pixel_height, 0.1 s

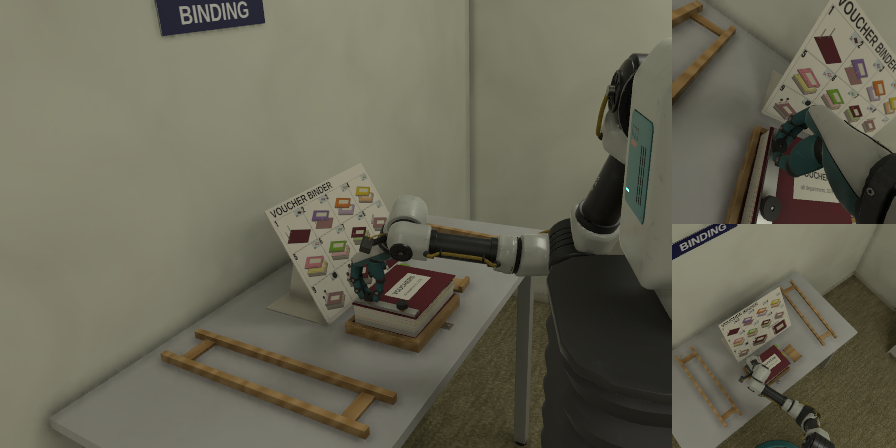R 22 601 1119, 0 100 -1, -69 0 73, 17, tips 15 32 124, 24 65 126, 6 62 125, -10 43 56, -22 42 51. Base. Camera 696, -3 36 93, 100 9 0

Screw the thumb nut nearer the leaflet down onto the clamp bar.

R369294095501559499485t503508498i499492498m500498499r500500500l501499501 B500500500
